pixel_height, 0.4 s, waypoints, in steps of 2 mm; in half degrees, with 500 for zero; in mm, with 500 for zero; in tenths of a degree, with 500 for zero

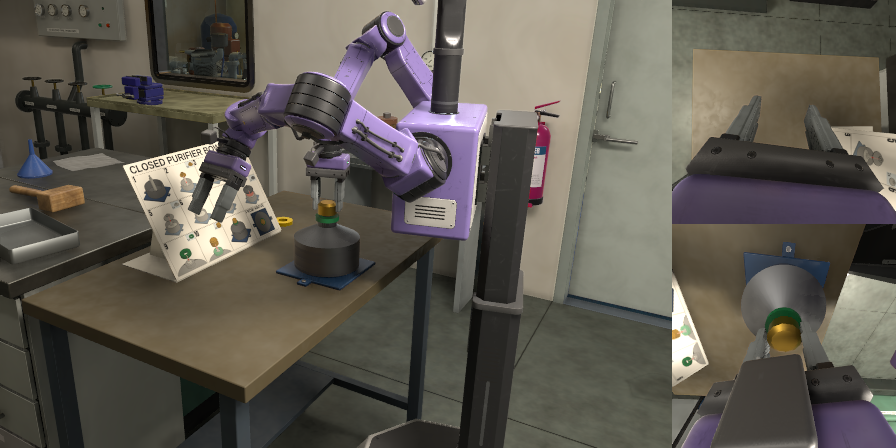R -13 453 1395, 0 100 0, 97 0 -25, 46. L -259 407 1194, -36 83 -43, -77 0 64, 62. Base. Camera 1471, 1 34 94, 100 -2 0

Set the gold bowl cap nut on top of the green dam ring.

R327204509500620500479 L206210532 B500500500
